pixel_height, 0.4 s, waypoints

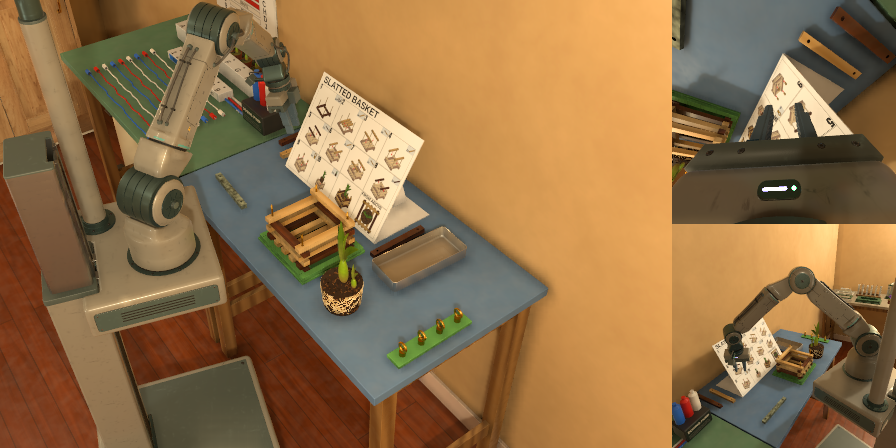R -139 1141 1700, 23 97 -8, 34 0 94, 30. Base. Camera 1298, -1 66 75, 100 2 0

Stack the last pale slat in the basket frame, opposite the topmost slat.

R288121138500426486500 B500500500
